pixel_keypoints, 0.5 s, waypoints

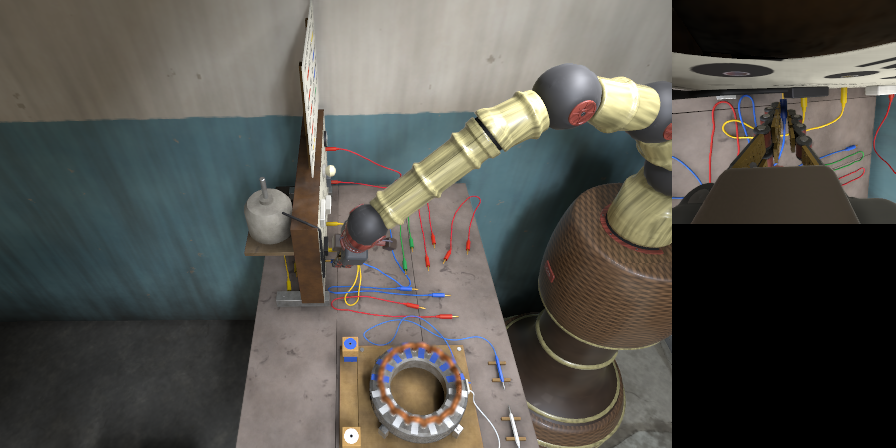R 15 90 1151, -17 32 93, 0 -95 32, 9. Base. Camera 984, -3 -68 -73

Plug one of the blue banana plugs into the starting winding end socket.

R512532500503556502503545499 B500500500
